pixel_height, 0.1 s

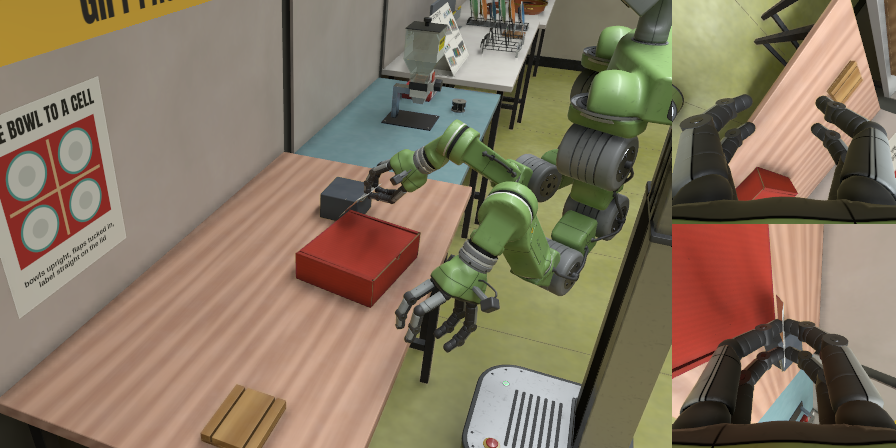R 110 651 1265, -63 66 40, -56 -75 35, 0, tips 19 -7 146, 18 6 146, -18 7 146, -18 -6 146. L 174 681 788, -45 88 -15, -83 -47 -29, 70, tips 19 43 147, 18 -43 146, -18 -44 146, -18 43 147. Base. Camera 830, 1 51 86, 100 -3 0

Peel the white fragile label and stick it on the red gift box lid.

R372202168511499518500t500503499i500494498m500496498r500504498 L425332149500500500499t500501499i500500500m500500500r500500500 B500500500
